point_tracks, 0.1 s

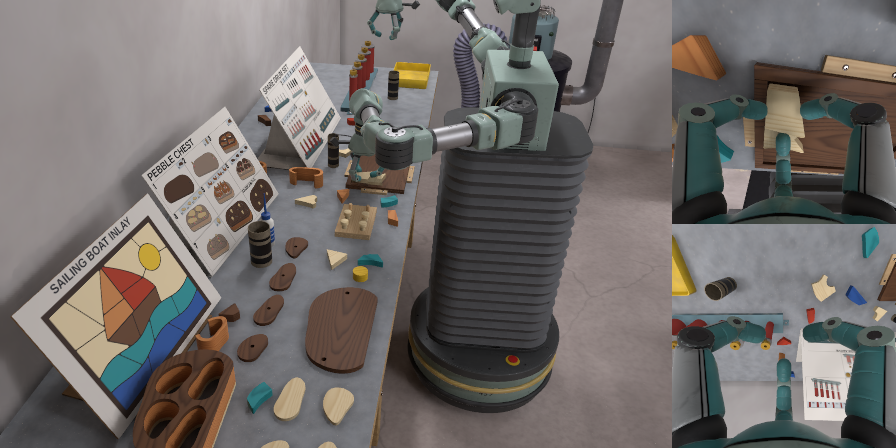R 183 -655 2216, 0 83 56, -67 42 -62, 45, tips 0 -30 132, 27 15 133, -27 15 133. L 84 -146 1939, -1 83 56, -45 -51 74, 39, tips 0 28 133, 24 -14 133, -23 -14 132. Base. Camera 981, 0 -83 -55
0: (388.7, 1.0, 2.149)
1: (392.9, 33.9, 2.236)
2: (381.4, 38.3, 2.196)
3: (0.000, -0.030, 0.132)
4: (0.027, 0.015, 0.133)
5: (-0.027, 0.015, 0.133)
10: (363.6, 140.2, 1.872)
11: (357.8, 171.2, 1.961)
12: (367.0, 179.8, 1.917)
13: (0.000, 0.028, 0.133)
14: (0.024, -0.014, 0.133)
15: (-0.023, -0.014, 0.132)
base: (0.000, 0.000, 0.000)

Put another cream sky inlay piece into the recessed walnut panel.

4: (0.027, 0.015, 0.132)
10: (363.2, 141.2, 1.874)
11: (358.6, 173.1, 1.957)
12: (365.5, 179.6, 1.925)
13: (0.000, 0.024, 0.131)
14: (0.021, -0.011, 0.131)
15: (-0.021, -0.012, 0.132)
